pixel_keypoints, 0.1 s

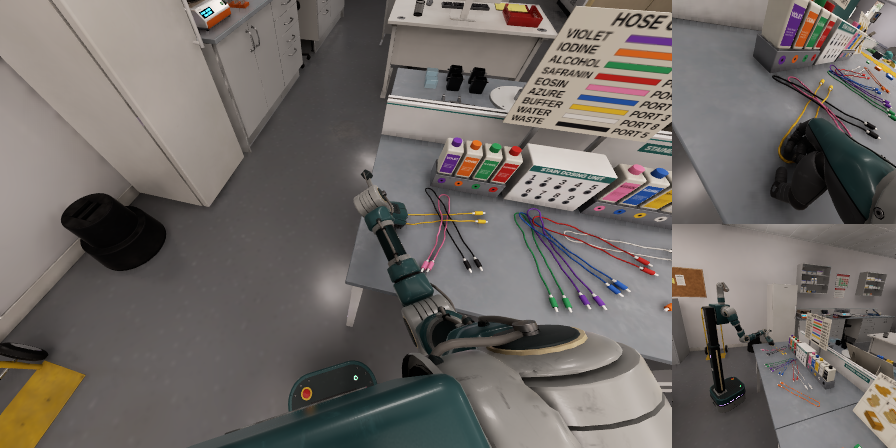R 181 -17 843, -6 37 93, 98 -16 12, 12, tips 17 28 106, 17 66 108, 6 44 74, -10 40 67, -21 39 60. Base. Head -15 56. Camera 1511, 0 -56 -83

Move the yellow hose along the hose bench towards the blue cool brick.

R560470505546493505555491505t500500500i499500500m500500500r500501500l500500500 B500500500
